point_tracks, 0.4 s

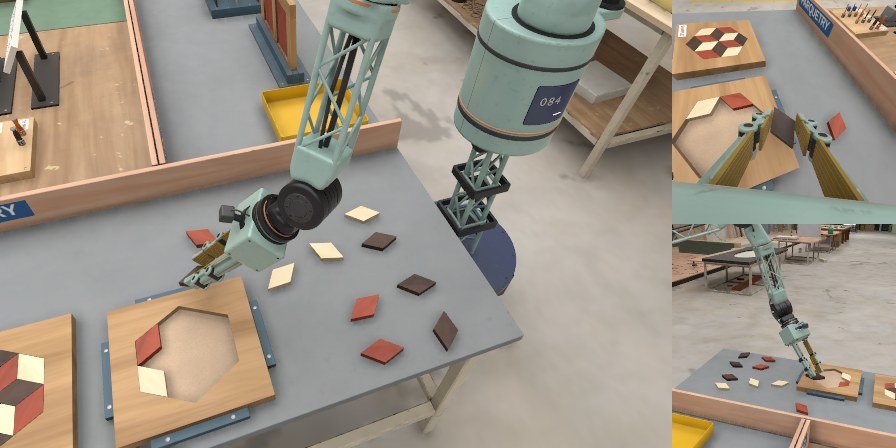R -281 93 971, -71 40 58, 9 -76 64, 46. Base. Camera 928, 5 -65 -76
0: (233.4, 246.0, 0.901)
1: (195.5, 280.9, 0.950)
2: (204.2, 255.0, 0.992)
base: (0.000, 0.000, 0.000)

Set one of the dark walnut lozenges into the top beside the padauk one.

0: (208.8, 271.8, 0.861)
1: (170.5, 302.2, 0.915)
2: (181.4, 278.6, 0.951)
